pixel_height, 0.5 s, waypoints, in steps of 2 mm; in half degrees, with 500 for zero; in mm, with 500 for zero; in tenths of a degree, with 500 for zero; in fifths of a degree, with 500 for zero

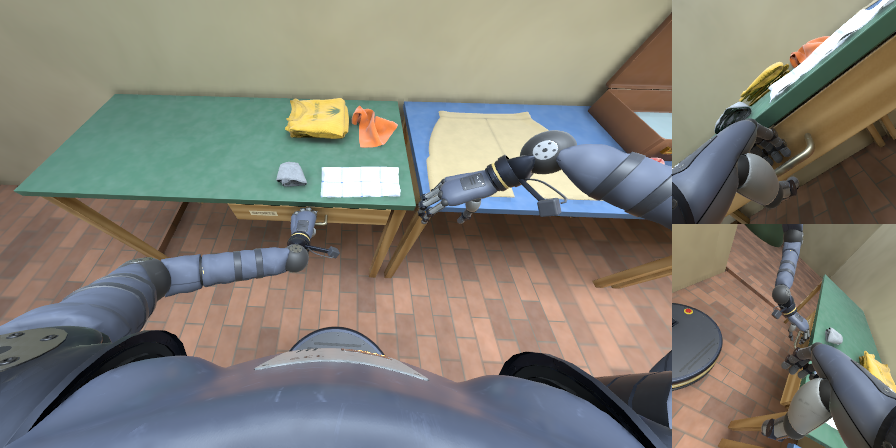R 264 462 303, 0 100 0, -100 0 6, 74, tips 15 2 125, 21 91 126, 4 91 125, -13 92 122, -27 91 109. L -83 672 417, 3 88 47, -5 47 -88, 28, tips 15 -25 124, 21 -69 125, 4 -68 125, -13 -69 122, -28 -71 109. Base. Head 3 58. Camera 1395, 0 85 53, 100 0 0

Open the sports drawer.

R442218467500500500499t500500500m500499500r500500500l499502499 L312223359500500500494t500498500i500503500m500503500r500503500l500503500 B500500500 E499500
